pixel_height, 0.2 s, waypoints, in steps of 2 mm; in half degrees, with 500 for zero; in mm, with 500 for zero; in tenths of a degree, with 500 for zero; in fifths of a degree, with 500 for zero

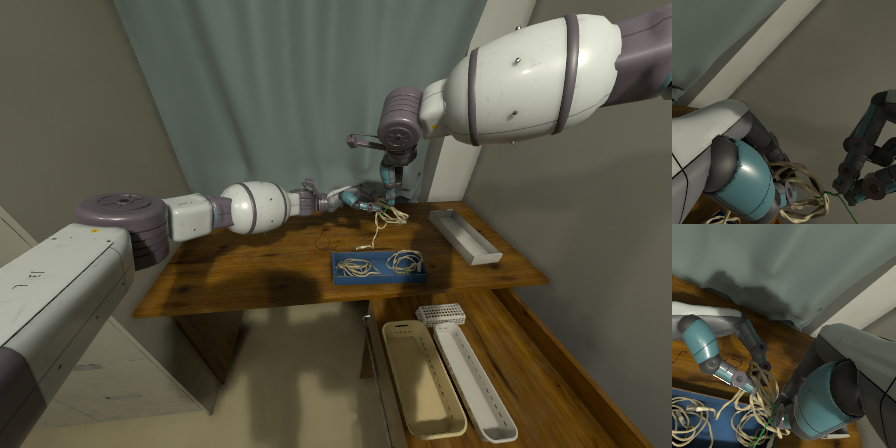R 157 312 561, 9 99 -6, 29 4 96, 0, tips 20 51 154, 25 64 155, 9 56 79. L 134 372 614, 81 14 -57, -59 14 -80, 0, tips 23 -51 151, 30 -67 153, 6 -67 151. Base. Head 0 36. Camera 753, 0 58 81, 100 0 0

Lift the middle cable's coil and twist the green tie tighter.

R388199219490470492501t505530487i506469485m500500500 L377207189500517504501t502479491i499514494m500504499 B500500500
